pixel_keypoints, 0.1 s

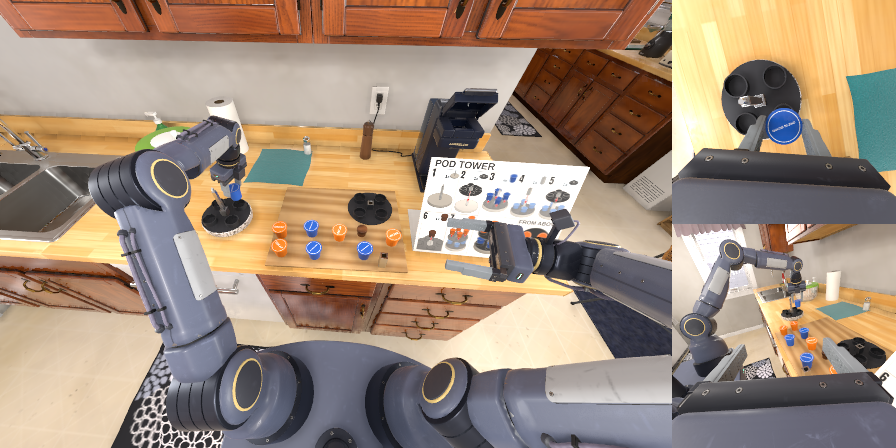R 244 38 467, -92 -14 35, 35 -68 65, 110. L -354 -123 767, -27 53 81, 36 -72 59, 50. Base. Camera 1549, 0 -63 -77

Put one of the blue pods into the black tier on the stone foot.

R685542500615563500615495500 L391405502401437498390453506
